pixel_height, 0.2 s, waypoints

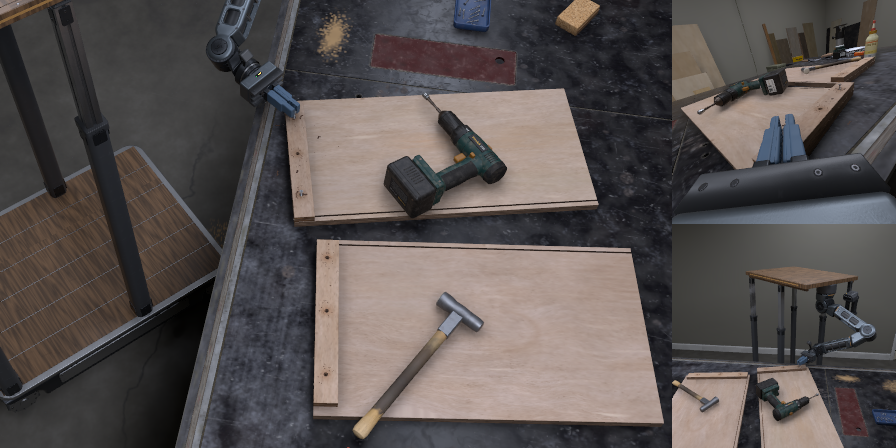R -31 1663 1397, 73 6 -68, -68 2 -73, 7. Camera 1728, 3 84 55, 100 -4 0

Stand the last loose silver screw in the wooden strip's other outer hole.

R291109060502500498497
